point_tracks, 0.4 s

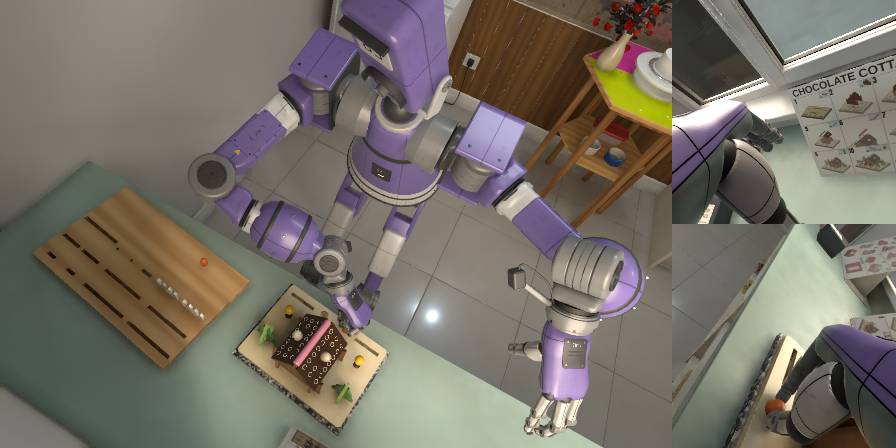R 27 248 1076, -27 67 69, 79 56 -23, 3, tips 16 33 124, 16 59 125, 7 45 62, -10 43 56. L 288 249 687, -15 55 82, -3 -83 55, 96, tips 15 12 123, 21 -106 124, 4 -106 125, -13 -107 122. Base. Camera 1057, 14 -55 -82
0: (362.0, 298.8, 0.993)
1: (342.3, 323.4, 1.079)
2: (350.1, 329.4, 1.074)
3: (0.016, 0.033, 0.124)
4: (0.016, 0.059, 0.125)
5: (0.007, 0.045, 0.062)
6: (-0.010, 0.043, 0.056)
10: (567.7, 362.3, 0.588)
11: (513.5, 348.3, 0.719)
12: (533.3, 426.7, 0.655)
13: (0.015, 0.012, 0.123)
14: (0.021, -0.106, 0.124)
15: (0.004, -0.106, 0.125)
16: (-0.013, -0.107, 0.122)
base: (0.000, 0.000, 0.000)

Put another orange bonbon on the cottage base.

0: (362.0, 298.8, 0.993)
1: (342.2, 323.3, 1.079)
2: (350.2, 329.5, 1.074)
3: (0.016, 0.032, 0.124)
4: (0.016, 0.060, 0.125)
10: (567.7, 362.4, 0.588)
11: (513.5, 348.3, 0.719)
12: (533.3, 426.8, 0.655)
